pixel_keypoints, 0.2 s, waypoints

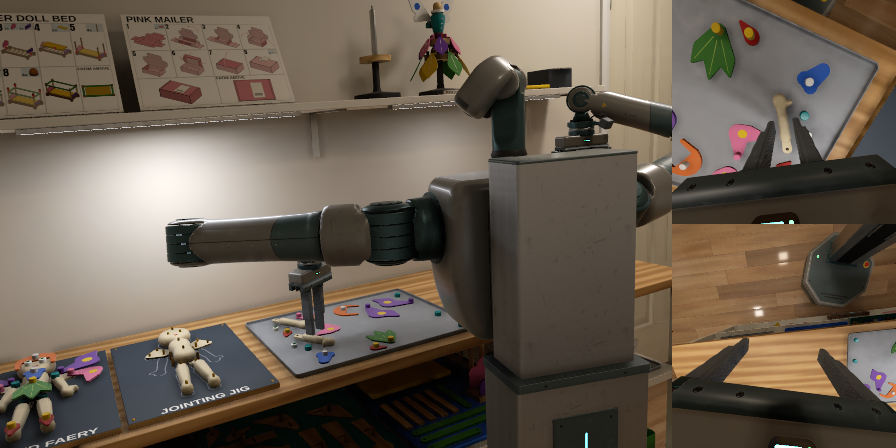R 664 -74 1504, 8 98 18, -98 11 -18, 128. L -55 275 1475, 8 98 18, -56 19 -81, 33. Base. Camera 1356, -8 -98 -18

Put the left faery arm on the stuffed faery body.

R742392500767454500718462500 L474590500 B500500500
